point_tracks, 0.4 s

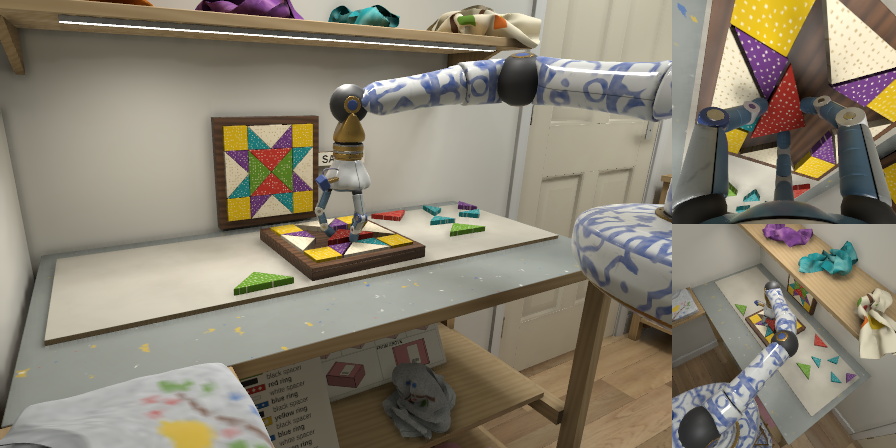R 21 14 928, -2 96 29, -48 -26 84, 42, tips 0 -29 147, 26 14 147, -25 14 146. Base. Camera 339, 2 -96 -29
0: (346.5, 171.9, 0.893)
1: (352.7, 234.1, 0.902)
2: (337.8, 225.7, 0.954)
3: (0.000, -0.029, 0.147)
4: (0.026, 0.014, 0.147)
5: (-0.025, 0.014, 0.146)
base: (0.000, 0.000, 0.000)

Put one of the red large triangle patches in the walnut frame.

0: (348.1, 172.4, 0.889)
1: (352.4, 233.8, 0.904)
2: (340.8, 227.3, 0.944)
3: (0.000, -0.024, 0.146)
4: (0.021, 0.010, 0.145)
5: (-0.022, 0.011, 0.145)
